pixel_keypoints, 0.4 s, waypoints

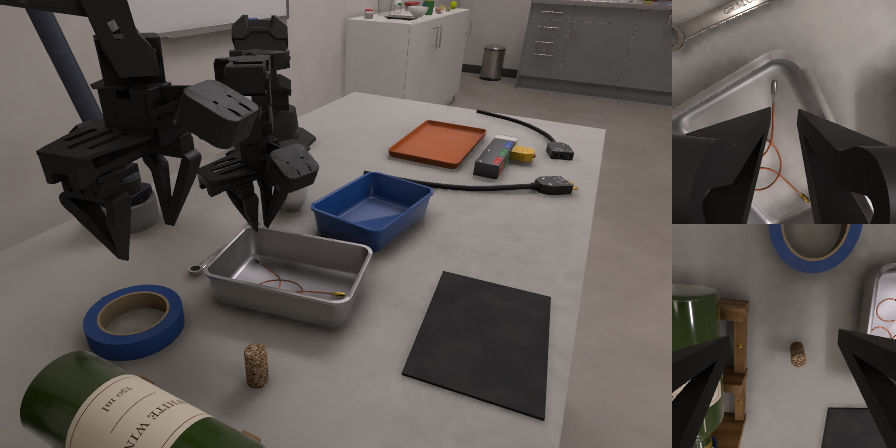R -174 6 443, -1 87 48, 32 -45 83, 66. L -106 -2 677, 0 84 55, 77 -35 53, 16. Camera 403, 2 -87 -48

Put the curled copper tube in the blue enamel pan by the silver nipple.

R288317500281543500341479500 L418444536437540538413556537
